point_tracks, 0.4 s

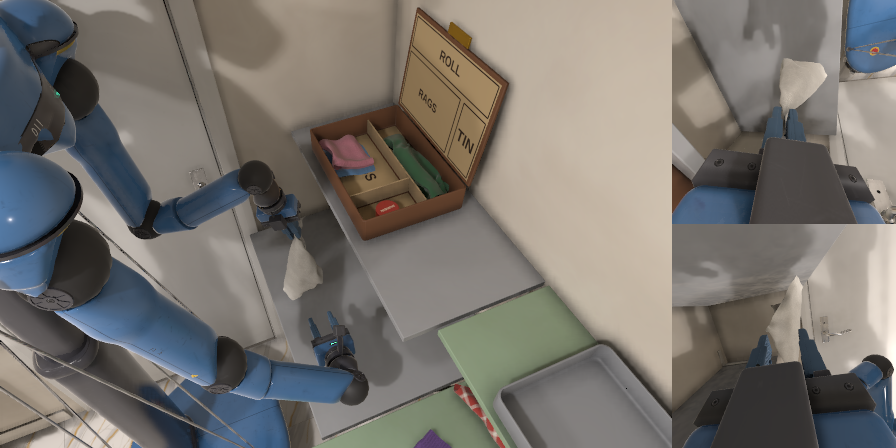R -38 253 1202, -33 -49 81, -93 30 -20, 41. L -107 21 1180, 31 55 78, -95 18 24, 9. Base. Camera 1196, -5 -65 -75
0: (335.6, 353.2, 1.105)
1: (331.3, 316.2, 1.208)
2: (309.4, 324.2, 1.196)
10: (273.8, 203.9, 1.086)
11: (287.7, 232.1, 1.183)
12: (298.4, 230.1, 1.176)
base: (0.000, 0.000, 0.000)

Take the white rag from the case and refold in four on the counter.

0: (333.4, 353.3, 1.100)
1: (329.1, 315.8, 1.203)
2: (307.1, 323.9, 1.191)
10: (272.0, 202.3, 1.080)
11: (287.1, 229.7, 1.178)
12: (296.0, 229.6, 1.169)
